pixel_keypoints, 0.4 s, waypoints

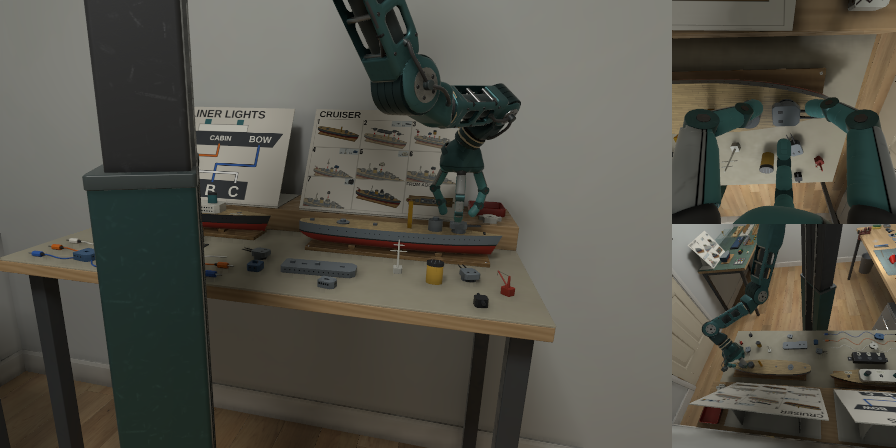R 275 -28 962, 1 96 28, 71 19 -68, 55, tips 0 -36 152, 31 18 152, -31 18 152. Base. Camera 322, 2 -97 -26

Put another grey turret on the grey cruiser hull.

R591370467580443495610452490t500500500i500500500m500500500 B500500500
